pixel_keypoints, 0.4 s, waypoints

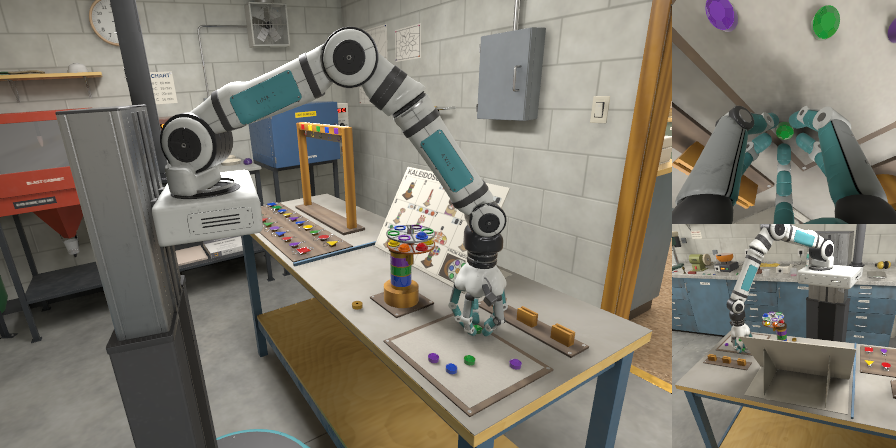R 316 224 895, 6 95 32, -46 -26 85, 31, tips 0 -24 147, 23 -8 146, 14 19 146, -14 19 146, -23 -8 146. Base. Camera 535, -6 -95 -32

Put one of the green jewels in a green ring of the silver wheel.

R642577501645655508633644494t500509500i493503501m496494500r504494500l505503501 B500500500
